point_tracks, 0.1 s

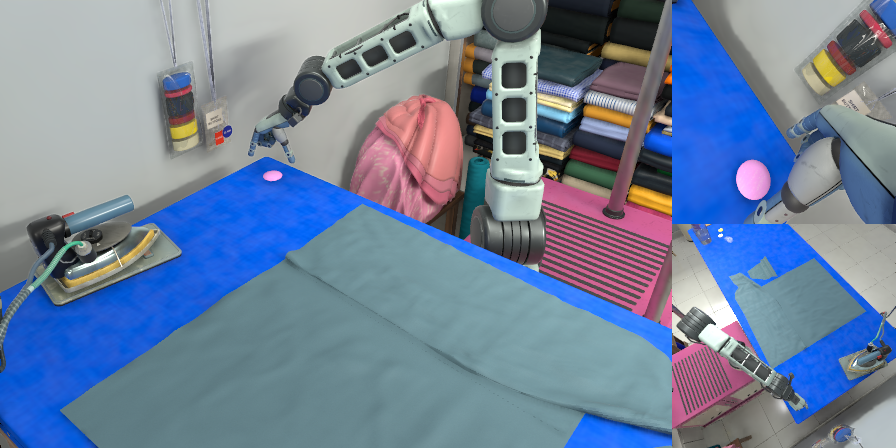R -147 -155 1444, 0 82 57, -95 -19 27, 61, tips 12 -11 103, 13 88 104, 6 37 63, -8 34 57, -18 33 51. Camera 742, 0 -83 -56
0: (266.7, 105.4, 1.377)
1: (286.4, 157.5, 1.434)
2: (253.6, 151.9, 1.455)
3: (0.012, -0.011, 0.103)
4: (0.013, 0.088, 0.104)
5: (0.006, 0.037, 0.063)
6: (-0.008, 0.034, 0.057)
7: (-0.018, 0.033, 0.051)

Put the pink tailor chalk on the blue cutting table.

0: (267.0, 106.3, 1.378)
1: (284.8, 158.0, 1.436)
2: (255.6, 153.0, 1.455)
3: (0.012, -0.002, 0.103)
4: (0.013, 0.082, 0.104)
6: (-0.008, 0.034, 0.056)
7: (-0.018, 0.033, 0.050)
